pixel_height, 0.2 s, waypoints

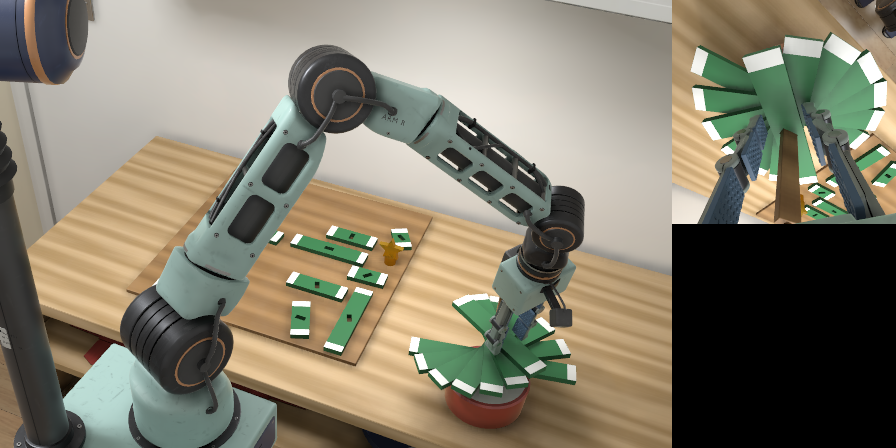R 306 929 929, -3 98 22, -85 9 -53, 43. Base. Camera 1105, 2 61 79, 100 -4 0

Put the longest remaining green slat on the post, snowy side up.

R508332182500500500500 B500500500
